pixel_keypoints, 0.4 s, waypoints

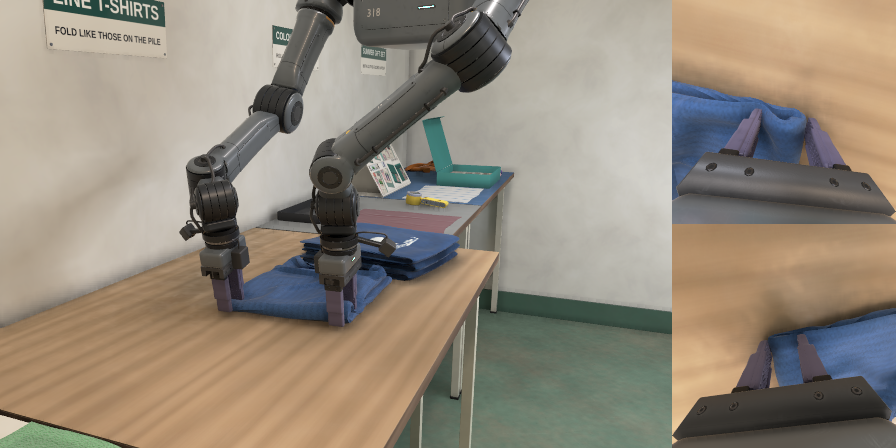R -208 149 1204, 6 92 39, 35 -39 85, 37. L 13 163 1143, 5 94 33, -35 32 -88, 59. Base. Camera 423, 0 -98 -21

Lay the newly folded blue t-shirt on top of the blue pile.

R386529500388620502401601498 L502541494498642500511617492
